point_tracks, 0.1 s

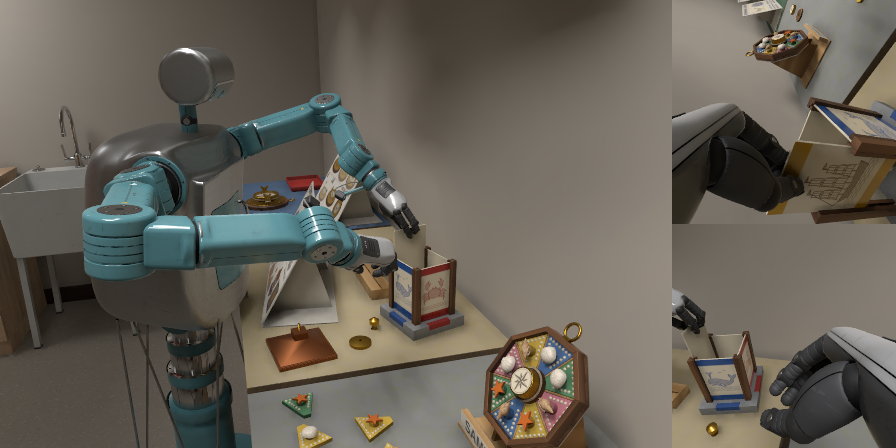R 61 83 995, -6 45 89, 99 -8 11, 15, tips 15 32 124, 21 61 125, 4 62 126. L 178 18 1273, 52 76 38, -38 -20 91, 0, tips 16 -40 124, 21 -52 126, 5 -52 125. Base. Camera 648, -4 -95 -32
0: (375.5, 240.2, 0.888)
1: (358.1, 267.6, 0.993)
2: (376.2, 266.0, 0.997)
3: (0.015, 0.032, 0.124)
4: (0.021, 0.061, 0.125)
5: (0.004, 0.062, 0.126)
10: (384.2, 191.8, 1.227)
11: (406.0, 229.7, 1.282)
12: (410.1, 231.5, 1.264)
13: (0.016, -0.040, 0.124)
14: (0.021, -0.052, 0.126)
15: (0.005, -0.052, 0.125)
base: (0.000, 0.000, 0.000)

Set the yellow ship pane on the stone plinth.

0: (375.6, 240.1, 0.888)
1: (358.1, 267.5, 0.993)
2: (376.3, 265.9, 0.997)
10: (384.3, 206.8, 1.240)
11: (405.9, 243.7, 1.295)
12: (410.0, 245.6, 1.276)
13: (0.018, -0.058, 0.116)
14: (0.020, -0.041, 0.121)
15: (0.005, -0.047, 0.122)
